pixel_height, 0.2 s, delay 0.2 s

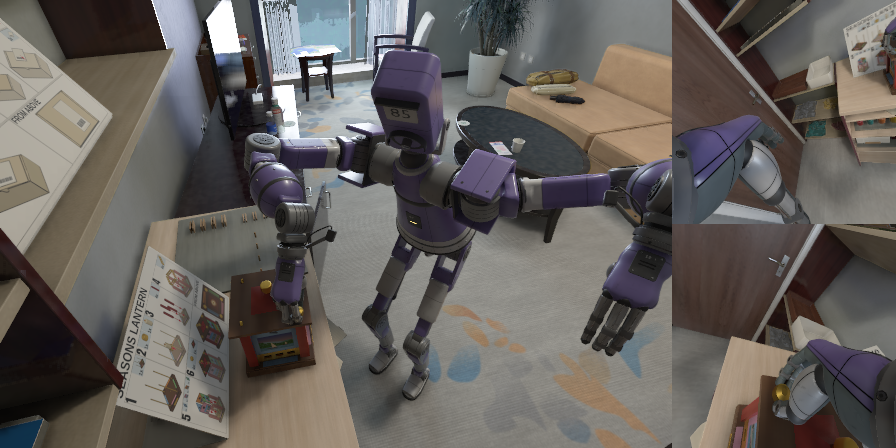R -117 684 520, 2 100 5, -24 5 -97, 18, tips 14 30 124, 24 62 124, 6 63 124, -10 41 59. L 426 525 372, 0 100 0, 66 0 75, 96, tips 15 12 123, 21 -106 124, 4 -106 125, -13 -107 122. Base. Camera 893, -3 63 77, 100 4 0

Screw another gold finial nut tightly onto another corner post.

R296310209501600500485t504521493i498492498m500492497r500501497 L599316368 B500500500
